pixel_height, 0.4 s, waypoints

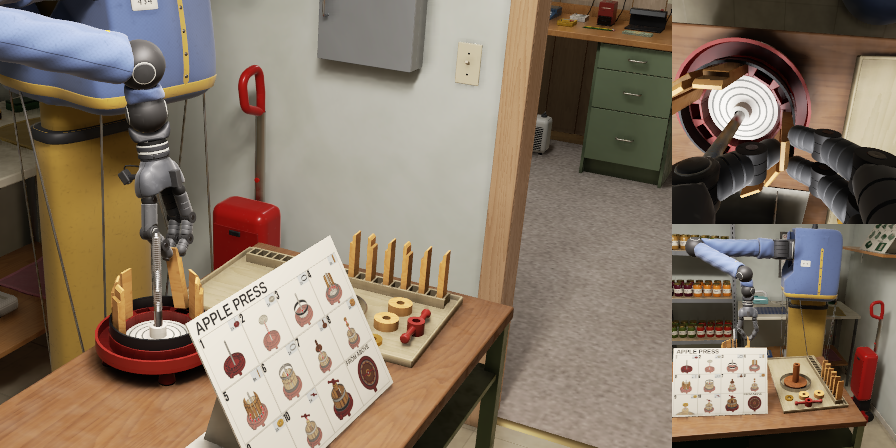R -284 751 1702, 16 98 -11, 45 2 89, 3, tips 0 -13 176, 15 13 178, -15 13 177. Camera 948, 2 37 93, 100 -5 0

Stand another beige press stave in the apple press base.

R169248192500500500497t500510496i500491497m500492497
